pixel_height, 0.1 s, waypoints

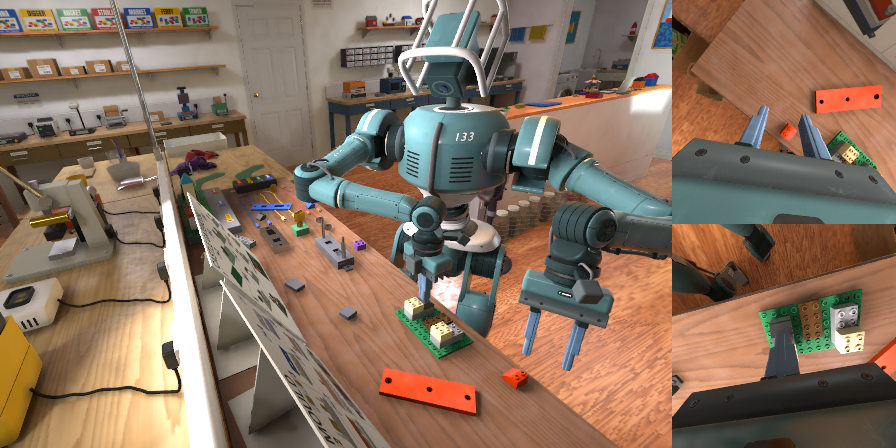R 179 522 650, 1 100 0, 44 -1 -90, 0. L 307 443 391, -19 95 -26, -82 -1 57, 43. Base. Camera 583, -3 45 89, 100 6 0

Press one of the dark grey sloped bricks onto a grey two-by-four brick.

R424292063500500499501 L547352141500501500500 B501500500
